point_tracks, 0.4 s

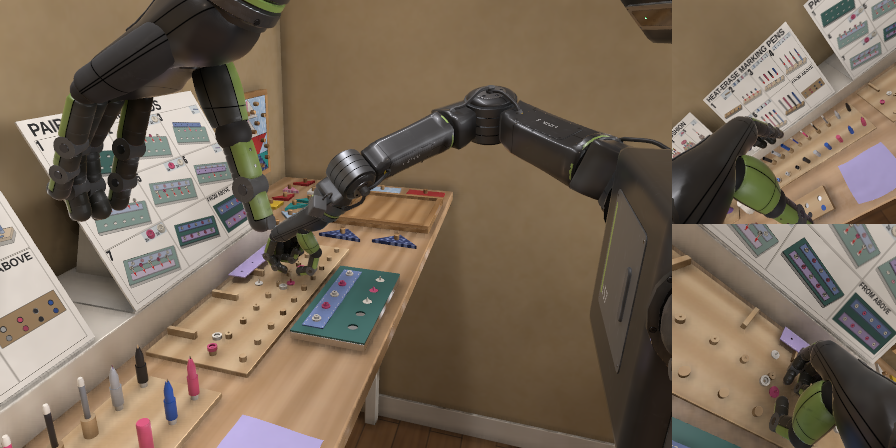R -78 94 947, 0 94 35, -94 -12 33, 7, tips 17 31 106, 18 63 108, 6 43 74, -10 40 66, -22 39 60. L -104 -13 352, 0 94 34, 94 11 -31, 96, tips 15 12 123, 21 -106 124, 4 -106 125, -13 -107 122, -28 -104 102. Base. Camera 435, 0 -94 -34
0: (289.8, 212.0, 0.906)
1: (298.5, 275.7, 0.943)
2: (285.1, 273.5, 0.952)
3: (0.017, 0.031, 0.106)
4: (0.018, 0.063, 0.108)
5: (0.006, 0.043, 0.074)
6: (-0.010, 0.040, 0.066)
7: (-0.022, 0.039, 0.060)
10: (159.2, 11.3, 0.311)
11: (257.8, 212.4, 0.334)
12: (110.9, 195.4, 0.370)
13: (0.015, 0.012, 0.123)
14: (0.021, -0.106, 0.124)
15: (0.004, -0.106, 0.125)
16: (-0.013, -0.107, 0.122)
17: (-0.028, -0.104, 0.102)
base: (0.000, 0.000, 0.000)

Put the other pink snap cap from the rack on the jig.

0: (287.4, 214.5, 0.906)
1: (296.4, 278.1, 0.943)
2: (282.8, 276.0, 0.951)
5: (0.006, 0.044, 0.075)
7: (-0.021, 0.039, 0.060)
10: (158.7, 11.5, 0.310)
11: (257.6, 212.6, 0.333)
12: (110.6, 195.7, 0.370)
